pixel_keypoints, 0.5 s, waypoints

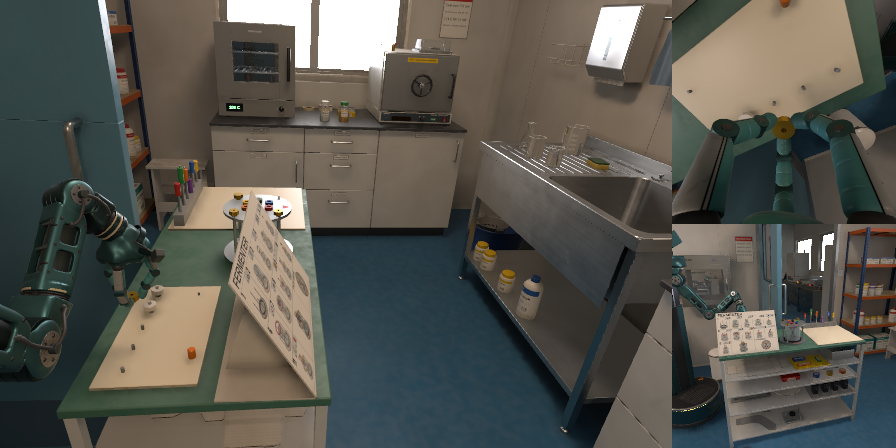R -431 150 896, -5 90 42, -80 22 -56, 21, tips 0 -18 152, 16 9 152, -16 9 152. Base. Camera 655, 5 -90 -43

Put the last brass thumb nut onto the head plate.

R276438432293521432279526440t500510495i488493493m512493494 B500500500
